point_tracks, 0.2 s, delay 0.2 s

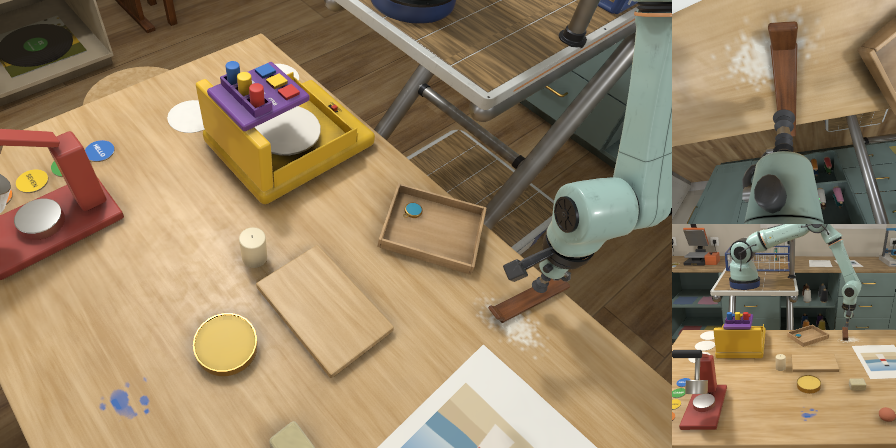R 328 100 876, -5 60 80, -63 -64 44, 40. Camera 797, 5 -60 -80
0: (568.0, 243.0, 0.780)
1: (553.6, 298.3, 0.863)
2: (524.1, 272.6, 0.889)

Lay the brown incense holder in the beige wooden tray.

0: (565.2, 243.8, 0.784)
1: (551.2, 298.7, 0.867)
2: (521.9, 273.1, 0.893)
